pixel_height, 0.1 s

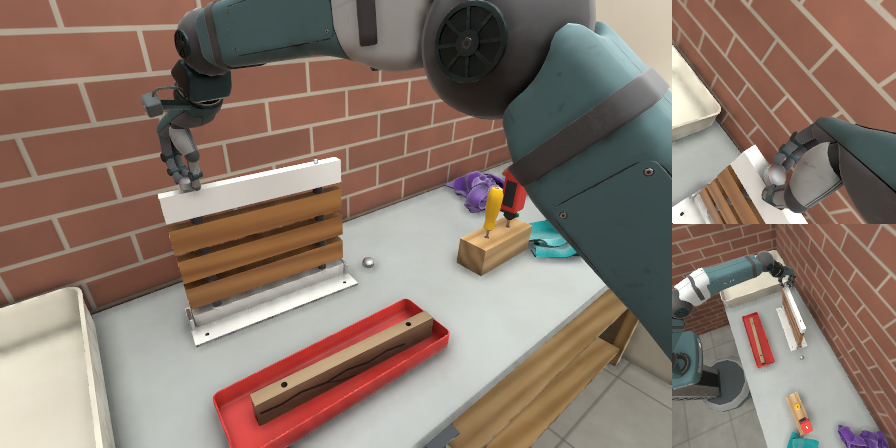R -255 219 574, -2 100 2, -73 -3 68, 29, tips 15 23 125, 23 67 126, 7 67 126. Base. Camera 527, -1 48 88, 100 3 0

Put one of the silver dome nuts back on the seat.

R186177308500500500508t500498500i501506500m500506500 B500500500
